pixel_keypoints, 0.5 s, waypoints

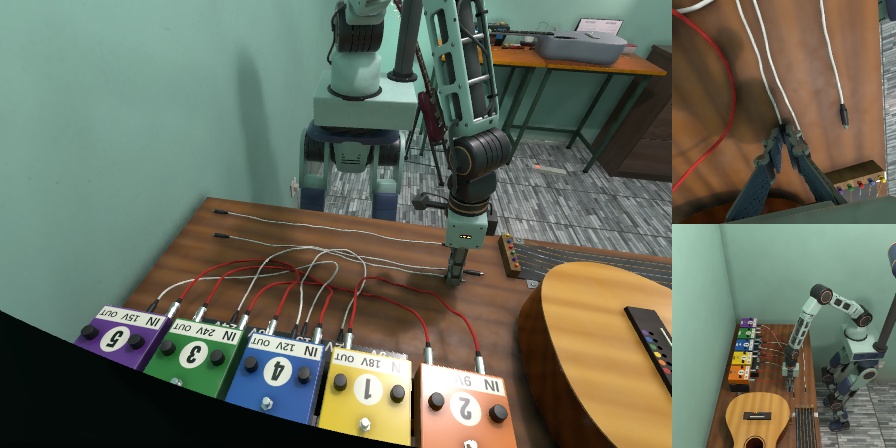R 247 104 656, 12 75 65, 26 -66 71, 9. Base. Camera 545, 1 -73 -69

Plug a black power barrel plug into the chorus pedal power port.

R606467486597543487602535473 B500500500
